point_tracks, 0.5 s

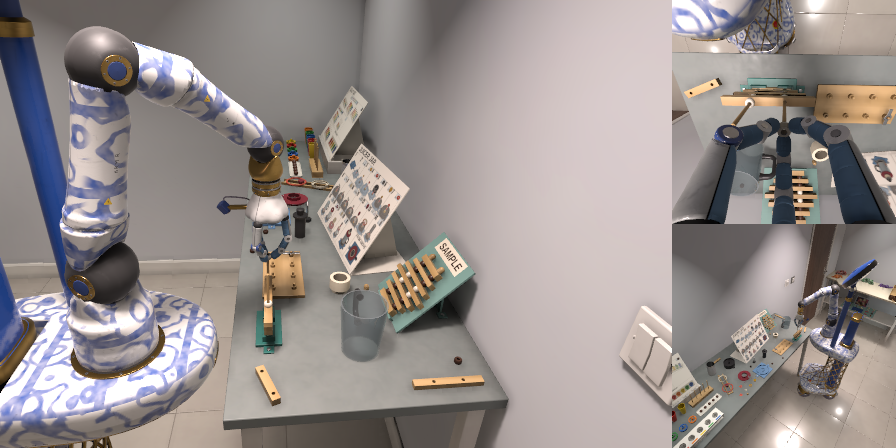R -154 66 986, -5 90 44, 36 -40 84, 12, tips 0 -14 146, 13 7 146, -12 7 146. Base. Camera 701, 5 -89 -45
0: (265.7, 203.3, 0.933)
1: (263.1, 255.4, 0.973)
2: (270.2, 248.9, 1.000)
3: (0.000, -0.014, 0.146)
4: (0.013, 0.007, 0.146)
5: (-0.012, 0.007, 0.146)
base: (0.000, 0.000, 0.000)

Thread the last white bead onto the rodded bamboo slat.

0: (265.8, 206.2, 0.937)
1: (264.5, 256.8, 0.981)
2: (269.0, 252.7, 0.998)
3: (0.000, -0.006, 0.143)
4: (0.002, 0.002, 0.140)
5: (-0.002, 0.000, 0.140)
